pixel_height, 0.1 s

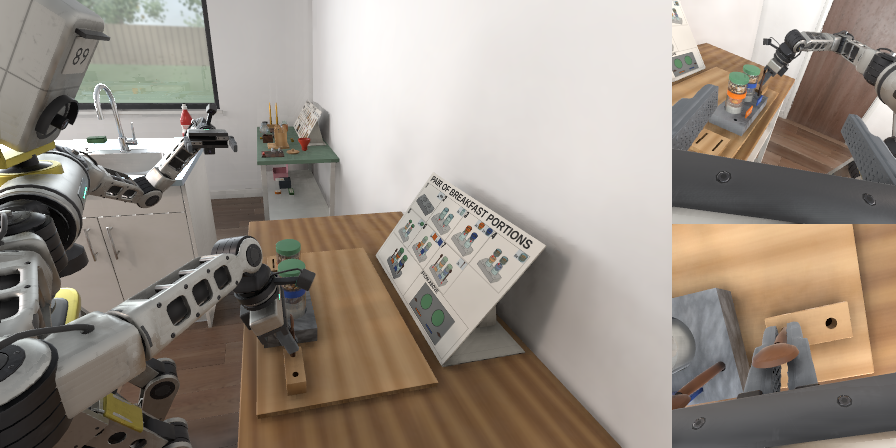R -72 470 452, 35 93 8, 21 0 -98, 8. L -344 232 941, 44 7 -90, -89 -8 -44, 110. Base. Camera 544, 1 44 90, 100 -2 0

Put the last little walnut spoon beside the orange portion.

R290335089500500500493
